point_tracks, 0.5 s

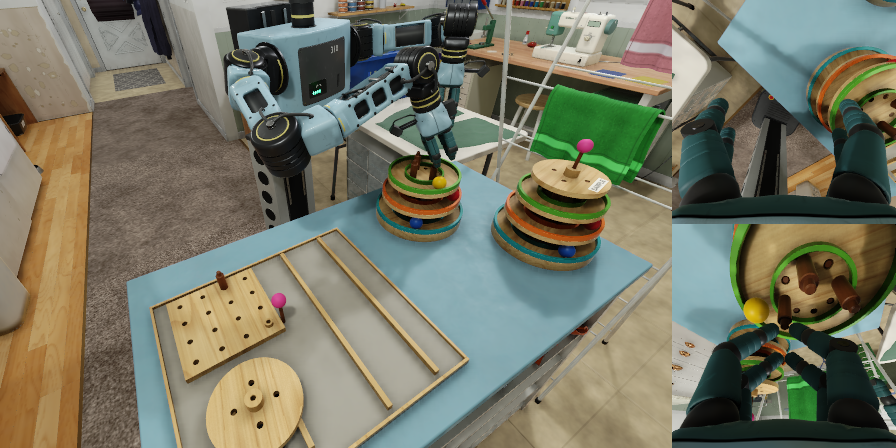R 251 -158 751, 43 68 59, -7 -63 78, 9, tips 18 -12 131, 19 13 131, -19 8 129, -19 -9 129. L 298 -307 887, 3 77 63, -23 62 -75, 112, tips 19 66 131, 19 -66 131, -19 -66 131, -19 66 131. Base. Camera 555, -3 -77 -63
0: (428.2, 110.5, 0.680)
1: (443.5, 158.8, 0.739)
2: (439.5, 153.0, 0.762)
3: (0.018, -0.012, 0.131)
4: (0.019, 0.013, 0.131)
5: (-0.019, 0.008, 0.129)
6: (-0.019, -0.009, 0.129)
10: (450.6, 65.8, 0.811)
11: (442.7, 121.7, 0.837)
12: (441.5, 104.5, 0.936)
13: (0.019, 0.066, 0.131)
14: (0.019, -0.066, 0.131)
15: (-0.019, -0.066, 0.131)
16: (-0.019, 0.066, 0.131)
base: (0.000, 0.000, 0.000)

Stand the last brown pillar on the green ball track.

0: (410.4, 108.1, 0.627)
1: (428.5, 163.1, 0.677)
2: (425.8, 154.3, 0.708)
3: (0.018, -0.018, 0.131)
4: (0.019, 0.019, 0.131)
5: (-0.019, 0.018, 0.131)
6: (-0.019, -0.018, 0.131)
